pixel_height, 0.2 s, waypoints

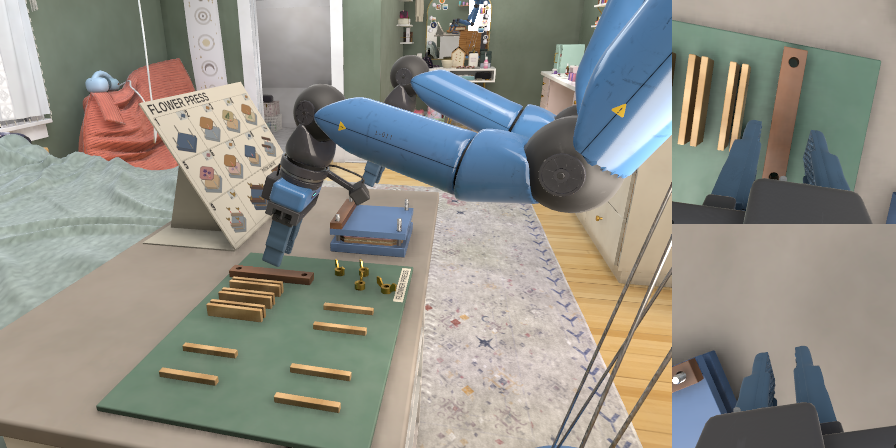R 70 280 1007, -31 94 15, 44 0 90, 20. L -95 304 689, -33 94 9, 25 -1 97, 37. Base. Camera 362, -1 36 93, 100 2 0

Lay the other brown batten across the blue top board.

R371176082499500500500 L276258042500500500500 B500501500
